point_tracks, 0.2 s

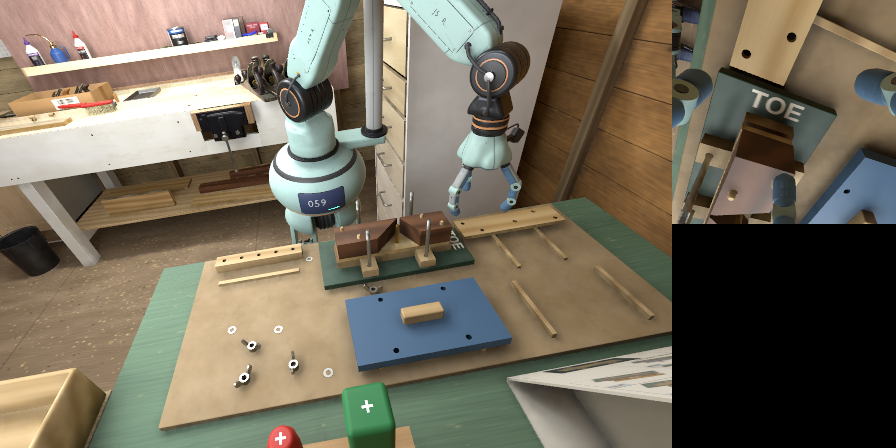R 293 -52 670, 11 79 60, 1 60 -80, 96, tips 0 -56 147, 49 28 147, -48 28 147. Base. Camera 522, -11 -79 -61
0: (484.5, 144.7, 0.598)
1: (465.3, 184.3, 0.716)
2: (485.1, 214.5, 0.624)
3: (0.000, -0.056, 0.147)
4: (0.049, 0.028, 0.147)
5: (-0.048, 0.028, 0.147)
base: (0.000, 0.000, 0.000)

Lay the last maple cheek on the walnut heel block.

0: (499.4, 147.9, 0.607)
1: (477.5, 186.2, 0.726)
2: (500.3, 216.4, 0.633)
5: (-0.049, 0.029, 0.147)
